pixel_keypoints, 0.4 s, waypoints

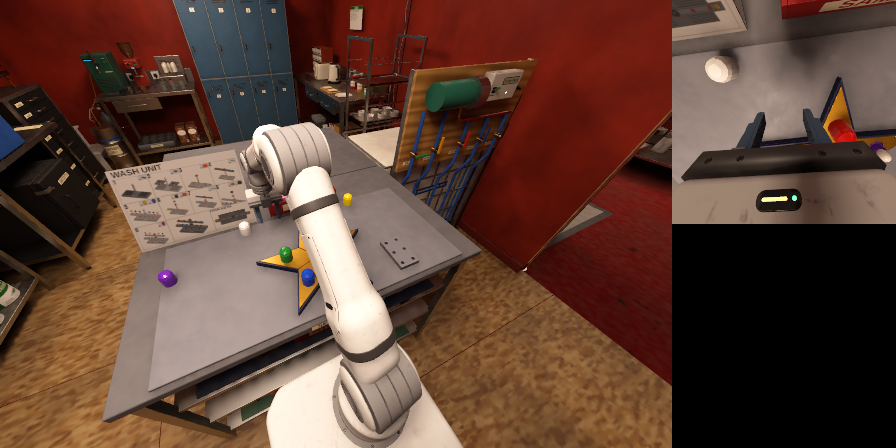R -242 -25 823, 0 74 68, 92 -27 29, 54. Base. Camera 1529, 0 -74 -68

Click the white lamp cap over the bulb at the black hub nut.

R396457558396499551415492554 B500500500
